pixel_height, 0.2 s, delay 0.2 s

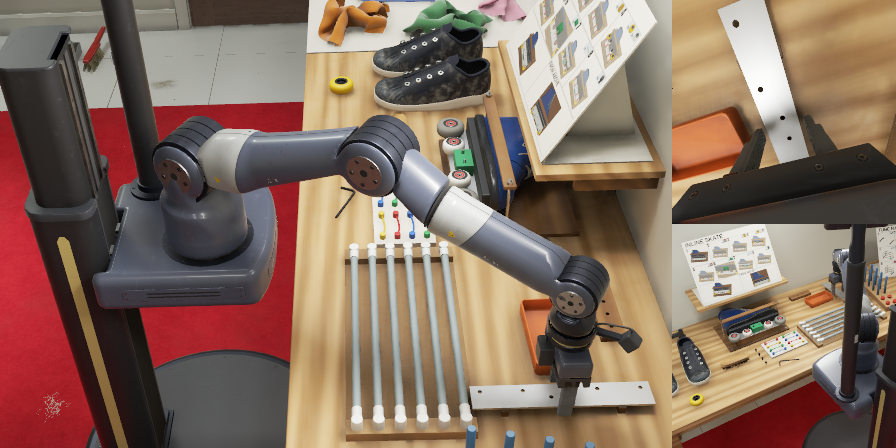R 307 1119 946, 0 100 0, 0 0 -100, 57. Base. Camera 1144, -2 63 78, 100 4 0

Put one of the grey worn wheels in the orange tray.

R561387033500500500502 B500500500
